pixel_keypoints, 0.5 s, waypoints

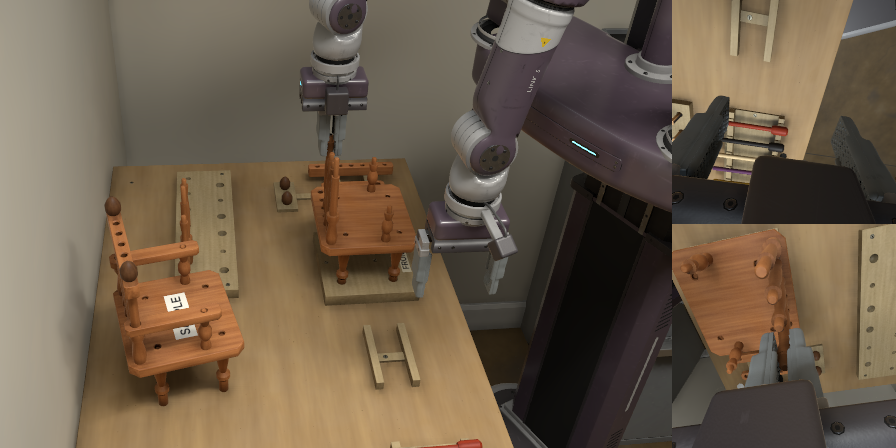R -9 -122 1247, -5 79 61, -99 4 -14, 11. L 161 80 1095, -6 79 61, 99 -3 14, 90. Base. Camera 925, 6 -79 -61

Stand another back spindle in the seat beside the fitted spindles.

R497283505499386504486387505 L632481500 B500500500
